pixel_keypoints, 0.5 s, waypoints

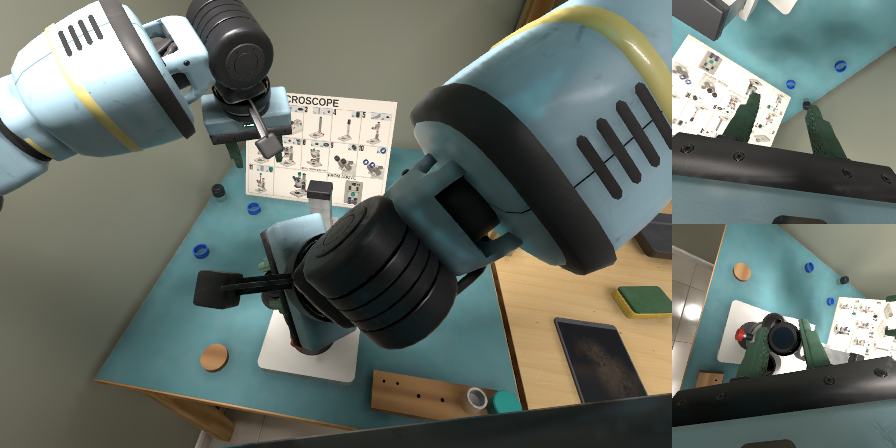R -73 71 371, -48 20 85, -31 -95 6, 34. L -129 -112 519, -9 38 92, -97 19 -17, 54. Base. Head -6 47. Camera 646, 0 -68 -73

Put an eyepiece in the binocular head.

R463629548431651535417601526 L409319500 B500500500
